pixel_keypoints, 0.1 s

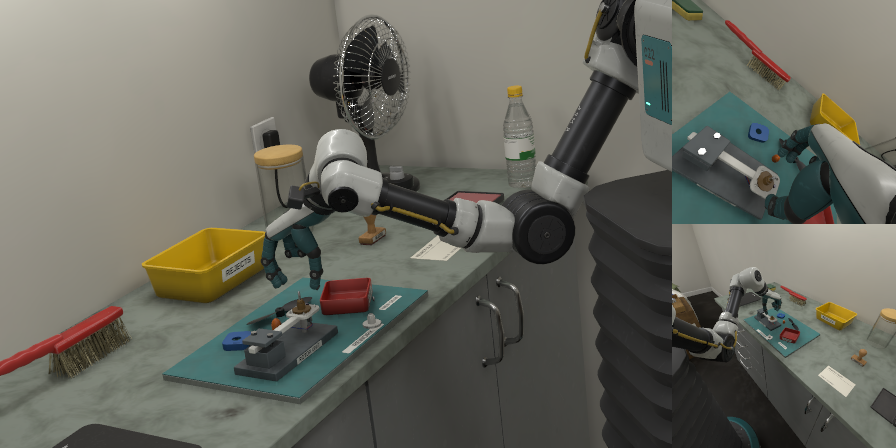R -62 87 1755, 13 94 31, -84 -6 54, 50, tips 15 14 124, 23 79 125, 6 80 125, -10 40 66, -21 39 59. Base. Camera 742, -14 -94 -31

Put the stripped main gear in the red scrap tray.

R448476501477585501442580500t500503500i500497500m500497500r500500500l500500499 B500500500
